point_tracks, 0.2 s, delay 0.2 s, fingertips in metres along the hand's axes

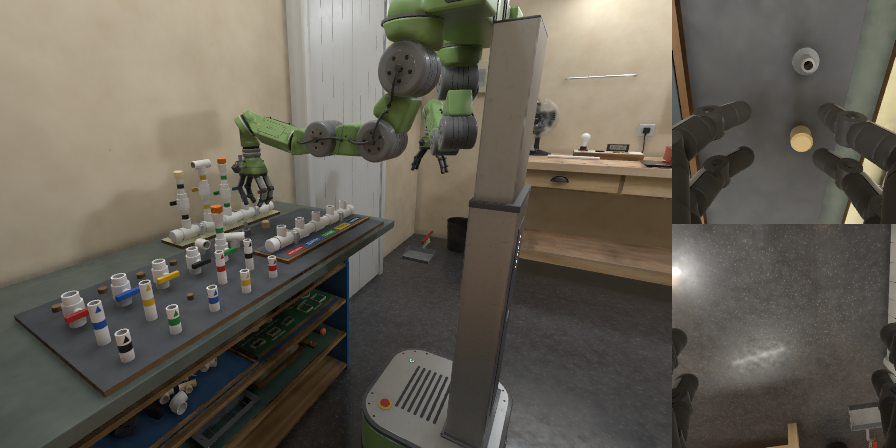R 425 -251 1557, 2 95 32, -74 -20 64, 126, tips 18 -74 147, 18 74 147, -18 74 147, -18 -74 147. L -274 -79 1177, 2 95 31, -87 -13 48, 44, tips 19 30 147, 18 -30 147, -18 -29 147, -18 29 147. Base. Camera 417, -2 -95 -31
0: (430.1, 140.8, 1.519)
1: (443.4, 169.3, 1.510)
2: (414.0, 166.3, 1.604)
3 thumb: (0.018, -0.074, 0.147)
4 index: (0.018, 0.074, 0.147)
5 middle: (-0.018, 0.074, 0.147)
6 ring: (-0.018, -0.074, 0.147)
10: (252.0, 164.9, 1.140)
11: (248.5, 199.0, 1.192)
12: (262.5, 200.9, 1.161)
13 thumb: (0.019, 0.030, 0.147)
14 index: (0.018, -0.030, 0.147)
15 middle: (-0.018, -0.029, 0.147)
16 ring: (-0.018, 0.029, 0.147)
base: (0.000, 0.000, 0.000)

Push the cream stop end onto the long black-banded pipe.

0: (430.1, 140.8, 1.520)
1: (443.4, 169.4, 1.511)
2: (414.0, 166.4, 1.605)
10: (263.2, 173.0, 1.223)
11: (259.6, 204.3, 1.276)
12: (272.2, 206.5, 1.244)
14 index: (0.018, -0.030, 0.146)
15 middle: (-0.018, -0.029, 0.146)
16 ring: (-0.018, 0.029, 0.146)
